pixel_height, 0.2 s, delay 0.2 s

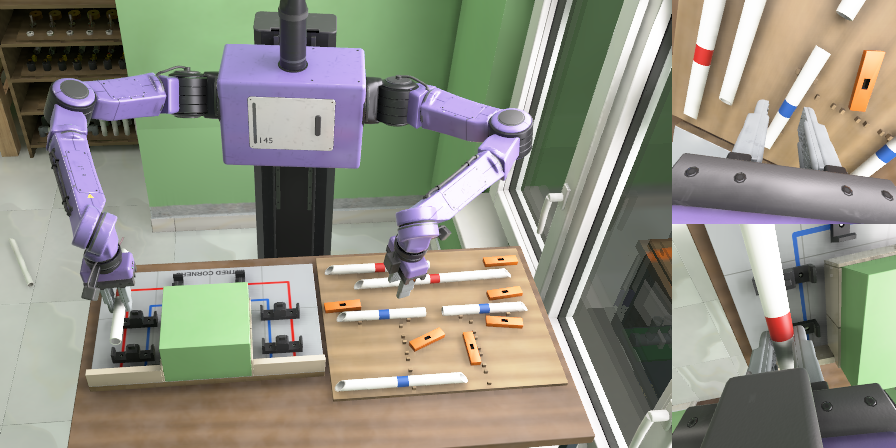R -388 1210 1015, 7 100 1, 99 -7 10, 21. L 190 1241 1115, -6 99 12, 39 14 -91, 33. Base. Camera 1349, 3 69 72, 100 -4 0

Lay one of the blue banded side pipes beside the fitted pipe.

R120322078499500507479 L419300060484533494500 B500500500
